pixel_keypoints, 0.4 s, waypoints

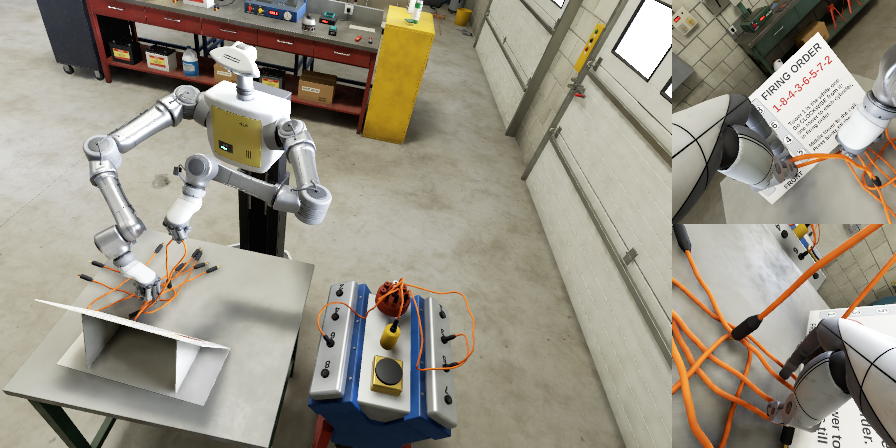R -632 251 1324, -17 87 46, 96 26 -13, 17, tips 15 27 134, 17 74 135, 7 47 81, -11 44 71. L -470 45 1187, -14 74 66, 38 -58 72, 0, tips 17 -44 134, 18 -55 136, 7 -48 68, -11 -47 61. Base. Camera 1200, 14 -73 -66

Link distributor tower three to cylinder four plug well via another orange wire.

R311574506307614506319621505t500500500i500499500m500500500r500500500 L339475500t505464481i508537479m500500500r500501500 B500500500
